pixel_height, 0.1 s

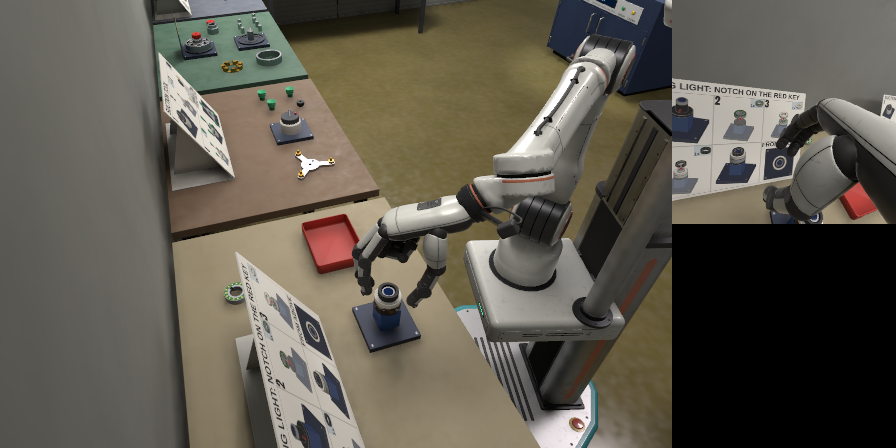R 87 650 545, -25 93 -28, -95 -17 28, 60, tips 22 26 176, 34 107 178, 9 107 178, -14 57 93, -30 56 84. Base. Camera 904, -1 67 74, 100 2 0

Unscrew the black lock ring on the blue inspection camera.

R387292226508535490501t500500500i500500500m500500500r500500500l500500500 B500500500
